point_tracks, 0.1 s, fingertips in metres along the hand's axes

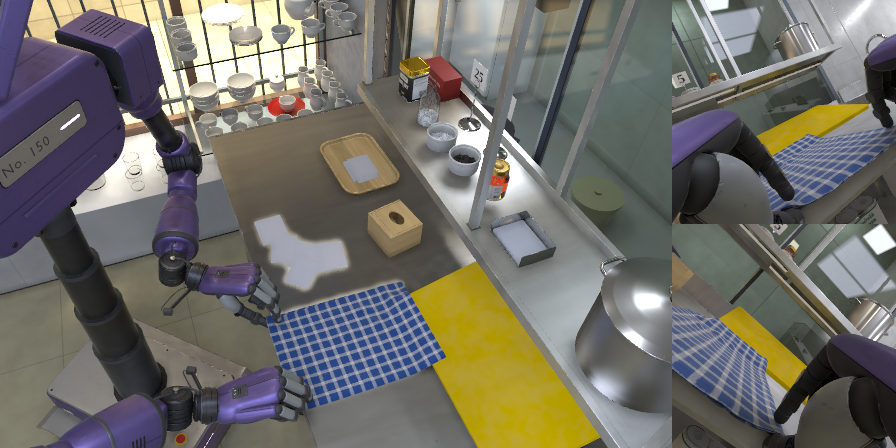R -100 487 1549, 64 47 61, 74 -60 -31, 6, tips 26 59 218, 28 106 220, 11 76 130, -18 70 116, -37 68 104. L -199 292 1730, 62 69 38, -77 42 48, 2, tips 27 -61 216, 29 -103 218, 11 -76 126, -17 -71 112, -37 -69 101. Camera 1476, -1 -69 -73
0: (267.3, 387.9, 1.475)
1: (295.1, 402.9, 1.553)
2: (301.9, 398.1, 1.545)
3 thumb: (0.026, 0.059, 0.218)
4 index: (0.028, 0.106, 0.220)
5 middle: (0.011, 0.076, 0.130)
6 ring: (-0.018, 0.070, 0.116)
7 little: (-0.037, 0.068, 0.104)
10: (243.4, 293.3, 1.684)
11: (267.4, 319.5, 1.735)
12: (272.7, 317.0, 1.725)
13 thumb: (0.027, -0.061, 0.216)
14 index: (0.029, -0.103, 0.218)
15 middle: (0.011, -0.076, 0.126)
16 ring: (-0.017, -0.071, 0.112)
17 little: (-0.037, -0.069, 0.101)

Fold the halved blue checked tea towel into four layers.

0: (266.5, 387.9, 1.474)
1: (295.1, 402.3, 1.550)
2: (300.4, 398.6, 1.544)
3 thumb: (0.026, 0.062, 0.218)
4 index: (0.028, 0.100, 0.220)
6 ring: (-0.018, 0.070, 0.115)
7 little: (-0.036, 0.068, 0.104)
10: (242.6, 293.2, 1.681)
11: (266.7, 319.5, 1.733)
12: (271.9, 317.0, 1.722)
13 thumb: (0.026, -0.058, 0.218)
14 index: (0.027, -0.106, 0.220)
15 middle: (0.011, -0.076, 0.130)
16 ring: (-0.017, -0.071, 0.115)
17 little: (-0.037, -0.068, 0.104)
